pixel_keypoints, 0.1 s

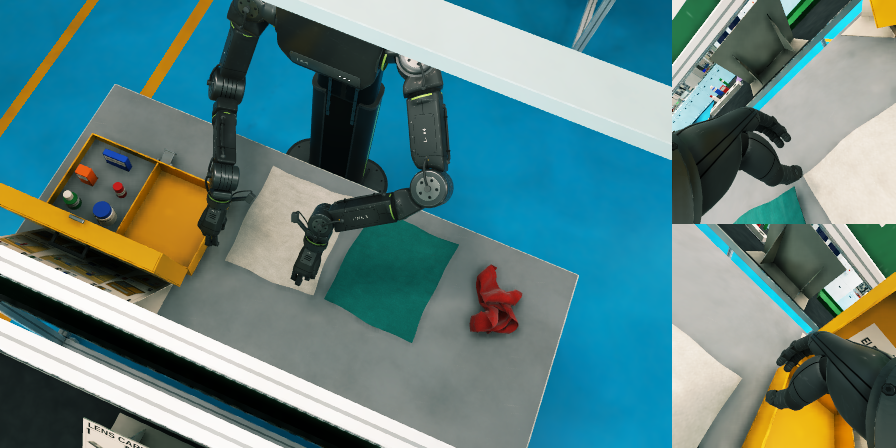R -329 30 1860, -6 37 93, -39 84 -37, 34, tips 12 16 105, 20 63 106, 5 62 105, -9 34 55, -18 33 50. L -94 130 1836, -7 37 93, 40 -84 36, 34, tips 13 -16 105, 20 -63 105, 5 -63 106, -8 -34 55, -18 -33 50. Base. Camera 1894, 6 -37 -93

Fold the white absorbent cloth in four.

R378490500387500501377529499t500500500i500500499m500500500r500500500l501500499 L466548500468558499461579501t500501499i500500500m500500500r500500501l500500500 B500527500
